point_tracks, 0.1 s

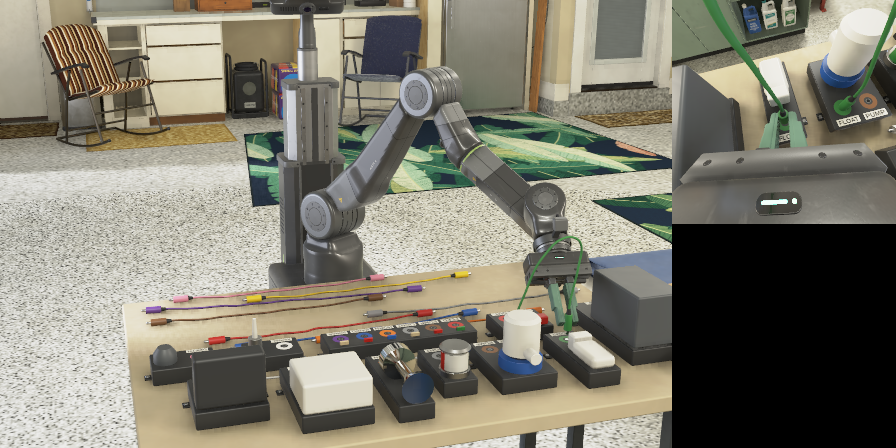R 409 166 1616, 7 89 -45, -100 4 -7, 13. Base. Camera 710, -1 -95 -30
0: (553.4, 255.6, 1.671)
1: (574.6, 316.4, 1.617)
2: (556.6, 317.3, 1.615)
base: (0.000, 0.000, 0.000)

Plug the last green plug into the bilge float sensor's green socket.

0: (553.4, 258.0, 1.671)
1: (571.0, 319.1, 1.618)
2: (560.0, 319.6, 1.616)
